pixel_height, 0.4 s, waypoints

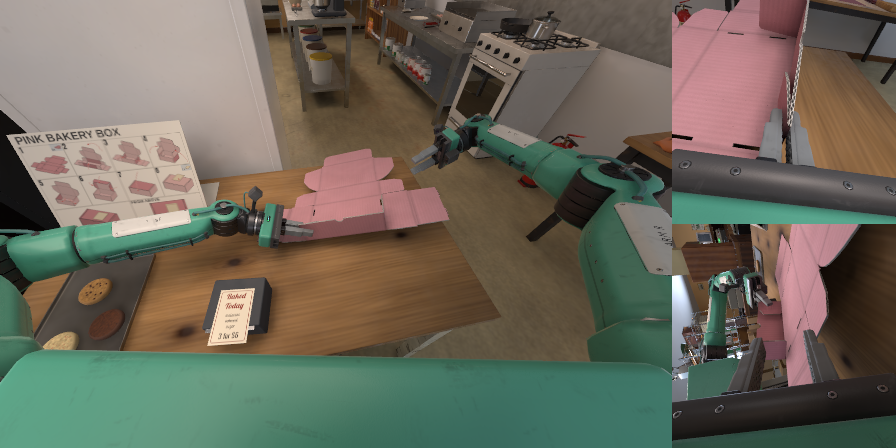R 242 418 561, -88 32 -36, 25 94 23, 40. L -74 484 363, 96 29 4, 4 0 -100, 5. Base. Camera 575, 0 78 62, 100 0 0

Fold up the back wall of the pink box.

R411168126468508499500 L308229091500500499495 B500500500
